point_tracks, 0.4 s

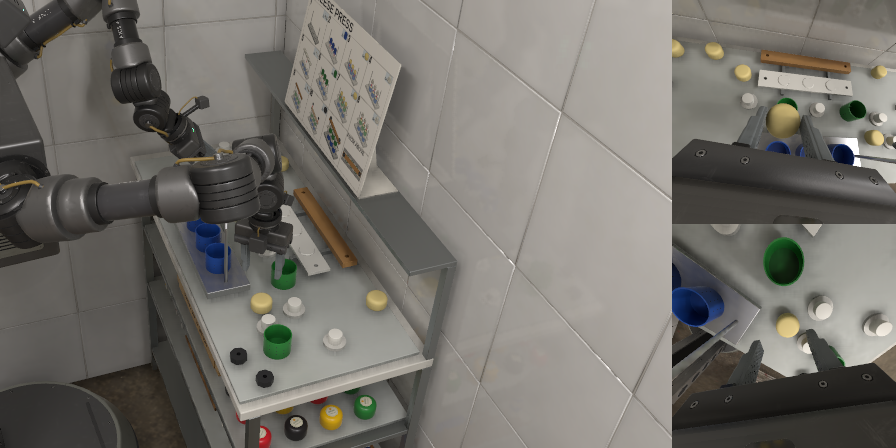R -156 94 1677, -9 78 62, 96 24 -16, 61. L -274 -141 1838, 58 50 64, 29 61 -74, 46. Base. Camera 1219, 9 -79 -60
0: (263.3, 222.9, 1.603)
1: (243.2, 262.5, 1.684)
2: (279.3, 272.0, 1.671)
10: (180.0, 132.5, 1.761)
11: (219.2, 170.3, 1.813)
12: (214.2, 154.6, 1.862)
base: (0.000, 0.000, 0.000)

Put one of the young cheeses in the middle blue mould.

0: (263.5, 241.2, 1.622)
1: (243.6, 280.0, 1.701)
2: (279.4, 289.5, 1.688)
10: (168.7, 160.7, 1.739)
11: (203.4, 205.5, 1.766)
12: (208.7, 189.4, 1.817)
